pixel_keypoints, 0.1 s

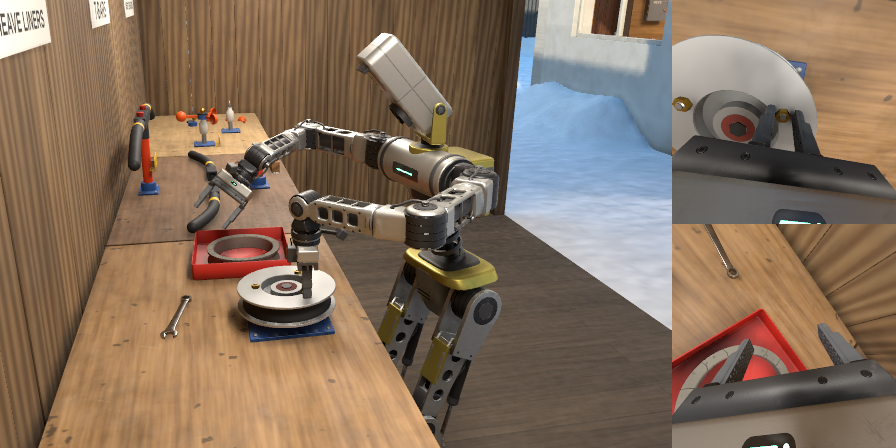R -353 -27 1819, -61 79 -12, -80 -60 7, 90. L -68 155 1501, -1 94 34, 11 34 -94, 25. Base. Camera 753, 0 -94 -33

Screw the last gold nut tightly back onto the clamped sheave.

L470526500475602502465592498 B500500500
